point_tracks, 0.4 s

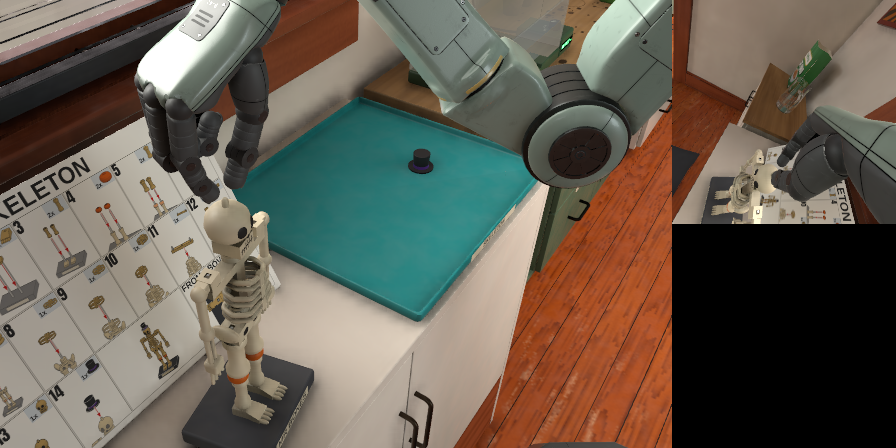R -104 -41 609, 0 78 63, -76 41 -51, 0, tips 20 43 148, 21 70 150, 8 53 90, -13 48 79. Camera 694, 0 -78 -63
0: (202.7, 52.3, 0.534)
1: (228.6, 173.1, 0.614)
2: (209.9, 181.5, 0.604)
3: (0.020, 0.043, 0.148)
4: (0.021, 0.070, 0.150)
5: (0.008, 0.053, 0.090)
6: (-0.013, 0.048, 0.079)

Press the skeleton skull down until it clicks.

0: (203.9, 60.1, 0.539)
1: (230.4, 178.5, 0.620)
2: (210.0, 187.8, 0.609)
3: (0.020, 0.041, 0.149)
4: (0.021, 0.072, 0.150)
6: (-0.013, 0.048, 0.080)
